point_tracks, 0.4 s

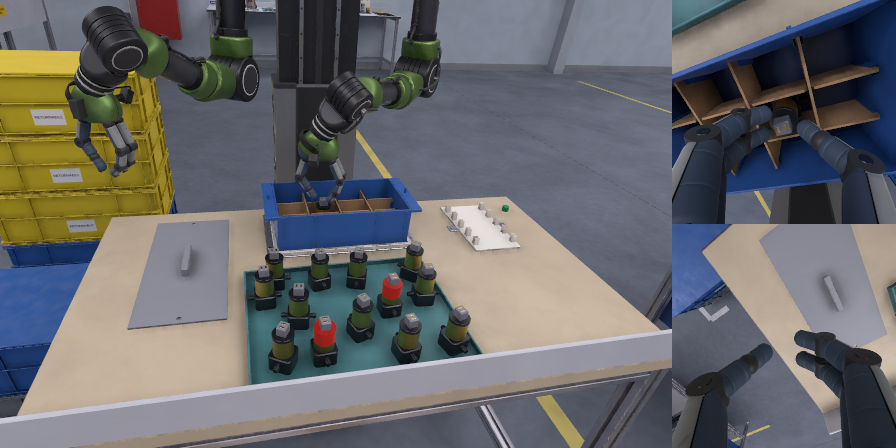R -425 -111 795, -5 85 52, 96 18 -20, 21, tips 0 -20 146, 12 18 146, -12 18 146. L -33 -70 980, 4 85 52, -98 -7 19, 25, tips 0 22 145, 12 -21 147, -12 -21 147. Base. Camera 561, 5 -85 -52
0: (93.1, 100.2, 0.733)
1: (99.7, 162.5, 0.799)
2: (118.4, 165.9, 0.791)
3: (0.000, -0.020, 0.146)
4: (0.012, 0.018, 0.146)
5: (-0.012, 0.018, 0.146)
10: (317.6, 143.5, 0.918)
11: (311.5, 192.1, 0.985)
12: (330.4, 193.2, 0.976)
13: (0.000, 0.022, 0.145)
14: (0.012, -0.021, 0.147)
15: (-0.012, -0.021, 0.147)
base: (0.000, 0.000, 0.000)

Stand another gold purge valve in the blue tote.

0: (93.0, 100.5, 0.732)
1: (99.4, 162.7, 0.799)
2: (118.4, 166.1, 0.791)
3: (0.000, -0.020, 0.145)
4: (0.012, 0.018, 0.147)
5: (-0.012, 0.018, 0.147)
10: (318.7, 154.6, 0.823)
11: (310.9, 206.9, 0.892)
12: (330.0, 211.2, 0.874)
13: (0.000, 0.021, 0.146)
15: (-0.012, -0.020, 0.147)
